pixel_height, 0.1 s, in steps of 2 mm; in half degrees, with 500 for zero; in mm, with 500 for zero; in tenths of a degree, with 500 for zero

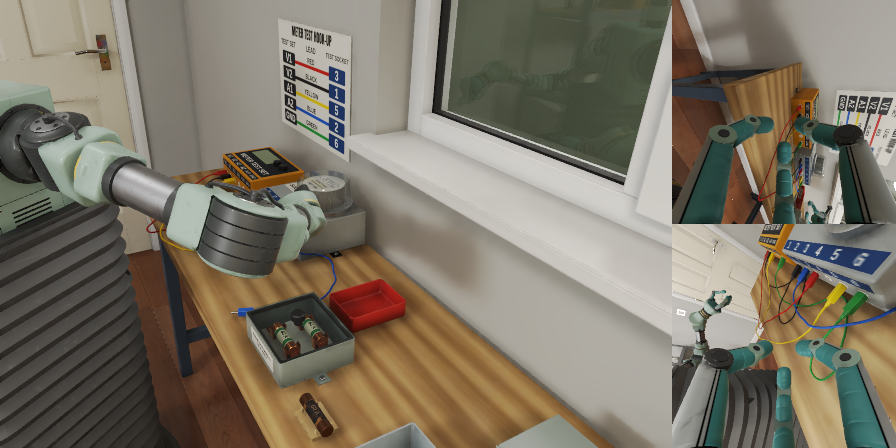R -174 515 1018, -48 45 75, 25 89 -38, 31, tips 0 -23 147, 21 12 147, -21 12 146. L -653 516 1485, 82 42 40, 15 -82 56, 28, tips 0 22 146, 19 -11 146, -19 -11 147. Base. Camera 1397, 0 45 89, 100 0 0

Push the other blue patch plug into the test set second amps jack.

R248231440501475486499t500500500i500500500m500500500 L108151440500500500499t500499500i500500500m500500500 B500500500
